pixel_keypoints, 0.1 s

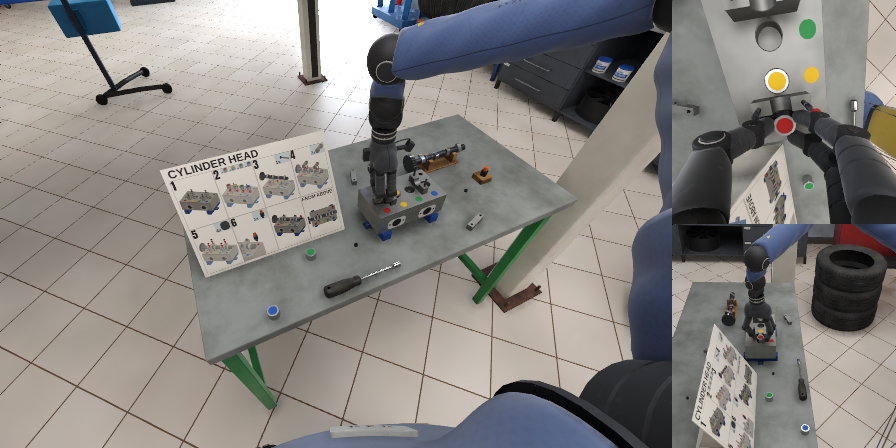R 122 -87 855, 4 69 73, 21 71 -68, 18, tips 0 -23 176, 15 20 178, -15 16 177. Base. Head -12 49. Camera 1539, 0 -65 -76

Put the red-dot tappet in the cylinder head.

R544400500540449494542457506t500507498i500494498m500495499 B500500500
